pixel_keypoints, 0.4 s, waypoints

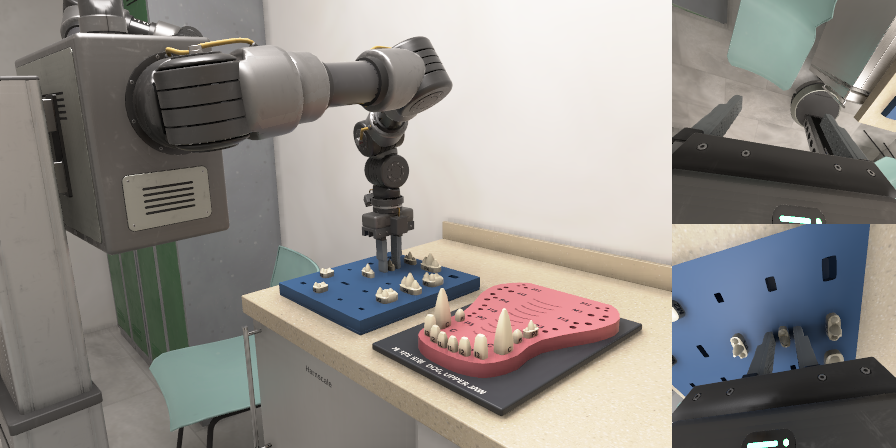R 118 89 1163, 5 97 23, 80 -18 57, 27. L -353 -179 1413, 5 97 23, 65 14 -75, 110. Base. Camera 400, -5 -97 -23

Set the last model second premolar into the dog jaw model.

R550480500549561507555558494 L363330500 B500500500
